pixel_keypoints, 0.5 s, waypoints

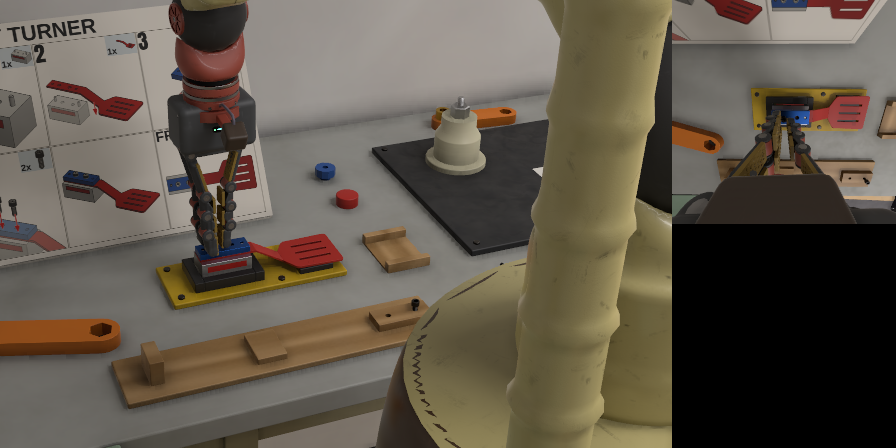R -146 11 1357, -3 87 50, 90 -20 39, 8. Camera 1594, 3 -86 -51

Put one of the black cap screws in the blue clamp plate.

R371380501368508510379517493
